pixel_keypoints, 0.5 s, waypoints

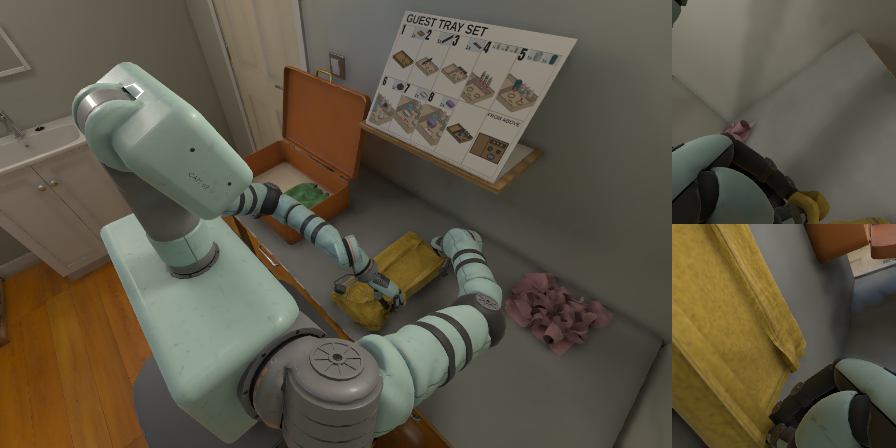R 338 100 969, 44 53 72, -48 -55 69, 0, tips 13 40 101, 18 45 105, 4 44 103. L 143 224 829, 19 77 61, -91 -10 40, 0, tips 14 -36 103, 18 -47 105, 4 -46 104. Base. Camera 836, -7 -69 -72

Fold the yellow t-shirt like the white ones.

R587510526601543515597538516t506529480i498476486m500491495 L529556556533603542541604541t505468479i498527485m500511494 B500500500
